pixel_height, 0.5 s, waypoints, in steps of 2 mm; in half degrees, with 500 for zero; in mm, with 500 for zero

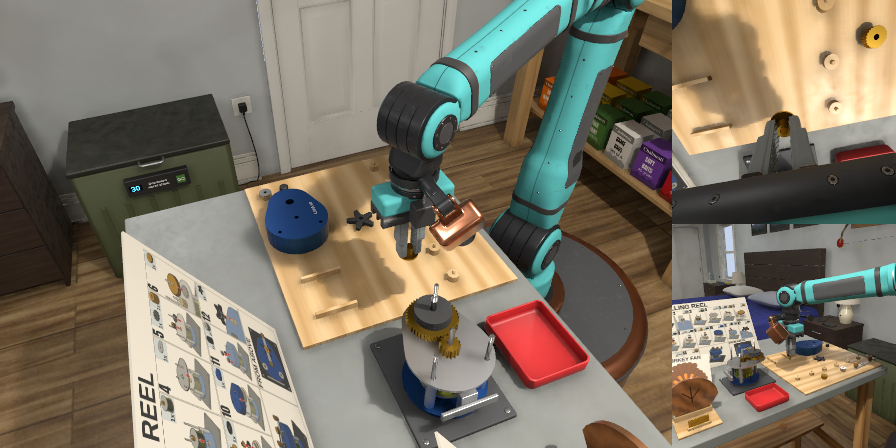R 90 569 582, 0 100 0, 94 0 34, 14. Camera 1510, -3 66 75, 100 4 0

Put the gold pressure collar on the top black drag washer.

R424237519500500500492
